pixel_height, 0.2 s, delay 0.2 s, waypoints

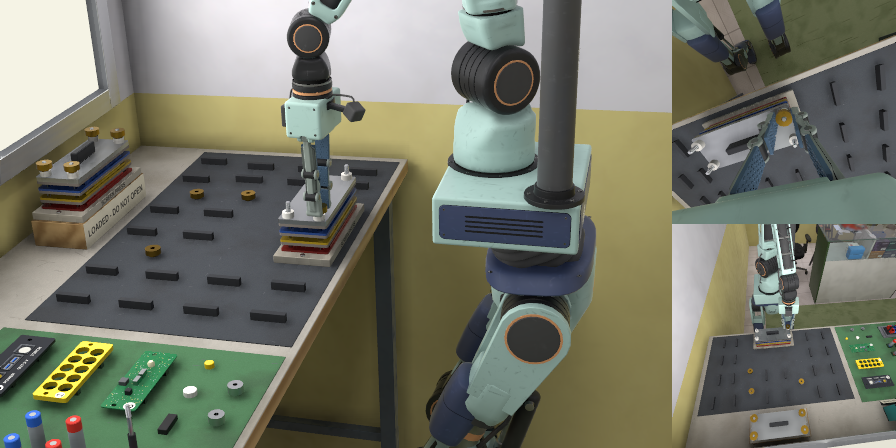R -61 667 1576, 0 100 0, -36 0 -93, 26. Base. Camera 776, -2 41 91, 100 5 0

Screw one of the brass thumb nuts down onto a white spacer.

R318199109500554500491 B500500500
